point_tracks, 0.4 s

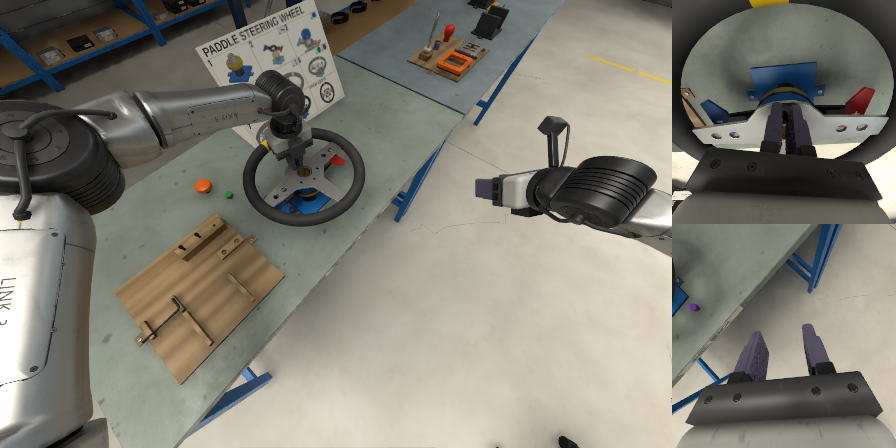R 329 -80 469, -13 -22 97, 98 -18 9, 44. L -109 -165 586, -1 45 89, 83 -50 26, 9. Base. Head 0 63. Camera 564, 0 -45 -89
0: (554.4, 189.1, 0.352)
1: (478.4, 187.5, 0.466)
2: (506.4, 182.4, 0.471)
10: (284.4, 120.5, 0.478)
11: (298.2, 157.6, 0.589)
12: (288.5, 162.3, 0.582)
base: (0.000, 0.000, 0.000)
head: (-0.001, 1.099)

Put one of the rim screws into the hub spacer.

0: (554.4, 189.3, 0.352)
1: (478.4, 187.7, 0.466)
2: (506.4, 182.6, 0.471)
10: (284.3, 121.2, 0.479)
11: (296.9, 161.4, 0.585)
12: (289.9, 159.5, 0.587)
